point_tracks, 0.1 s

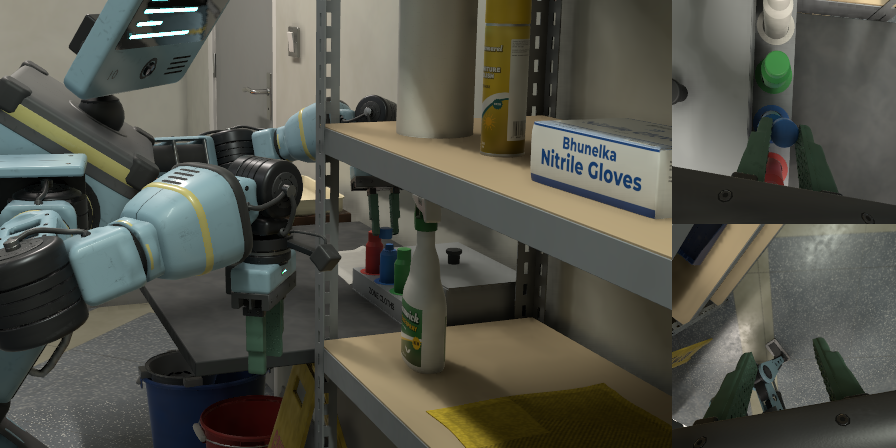R -85 159 1286, 0 98 22, -25 21 -95, 55. L 90 8 1916, 5 99 -13, -98 3 -18, 24. Base. Camera 576, 1 -98 -22
0: (263.5, 258.2, 1.260)
1: (274.1, 343.9, 1.322)
2: (255.1, 363.9, 1.251)
10: (380.7, 162.3, 1.931)
11: (372.6, 227.6, 1.912)
12: (396.0, 227.0, 1.920)
base: (0.000, 0.000, 0.000)

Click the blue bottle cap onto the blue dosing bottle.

0: (263.3, 258.0, 1.260)
1: (273.9, 343.7, 1.322)
2: (254.9, 363.8, 1.251)
10: (384.6, 163.4, 1.936)
11: (383.2, 228.5, 1.919)
12: (393.9, 228.1, 1.923)
